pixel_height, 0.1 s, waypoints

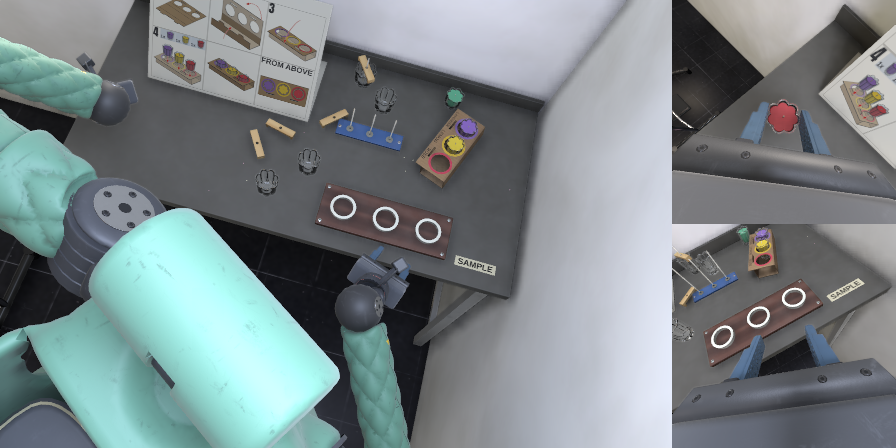R 249 1228 406, 44 62 65, 83 0 -56, 58. L -389 1235 793, -22 76 62, 94 0 34, 42. Base. Camera 1349, 10 93 37, 99 -10 0

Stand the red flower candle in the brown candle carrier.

R391260122500500500500 L127089134500516500497 B500500500
